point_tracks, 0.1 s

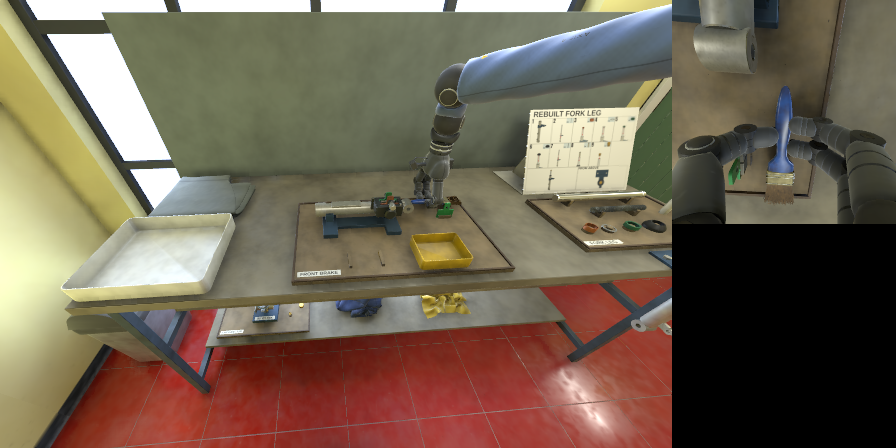R 305 -75 796, 1 77 63, -7 -63 77, 10, tips 0 -18 158, 15 14 160, -15 14 160. Base. Camera 485, 0 -77 -64
0: (433.6, 168.6, 0.720)
1: (426.0, 203.5, 0.785)
2: (422.7, 198.5, 0.808)
3: (0.000, -0.018, 0.158)
4: (0.015, 0.014, 0.160)
5: (-0.015, 0.014, 0.160)
base: (0.000, 0.000, 0.000)

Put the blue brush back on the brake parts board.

0: (432.3, 173.3, 0.730)
1: (424.3, 206.4, 0.799)
2: (422.2, 203.1, 0.814)
3: (0.000, 0.003, 0.145)
4: (0.015, -0.004, 0.148)
5: (-0.015, -0.004, 0.149)
